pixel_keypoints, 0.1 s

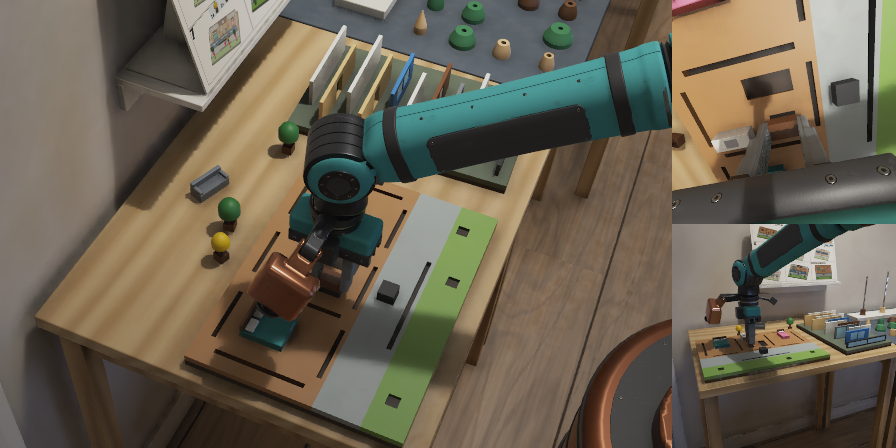R -5 70 1291, -5 65 75, 92 33 -22, 31. Camera 1830, 5 -66 -75

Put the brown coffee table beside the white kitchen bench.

R499495505488578502501586507
